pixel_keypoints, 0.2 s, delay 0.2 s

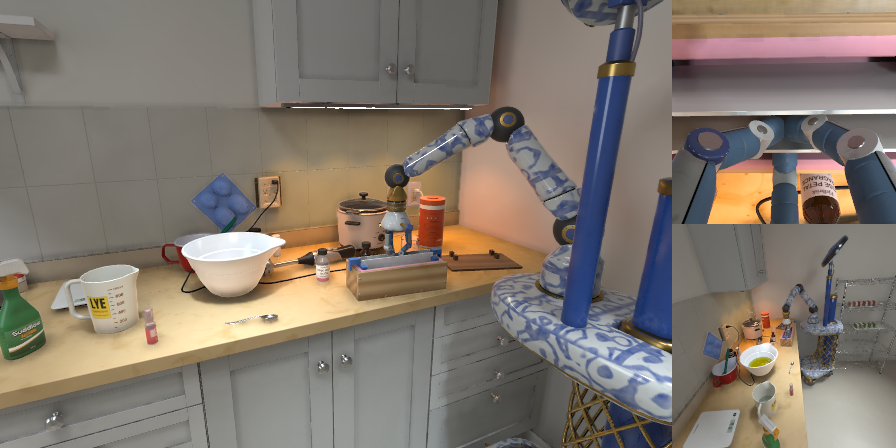R 187 101 1155, 2 96 28, -97 -5 25, 1, tips 0 -7 146, 7 4 146, -10 6 146. Base. Camera 497, -1 -97 -25

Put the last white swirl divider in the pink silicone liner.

R559491500563546499552545501t500493500i506503500m494503500 B500500500
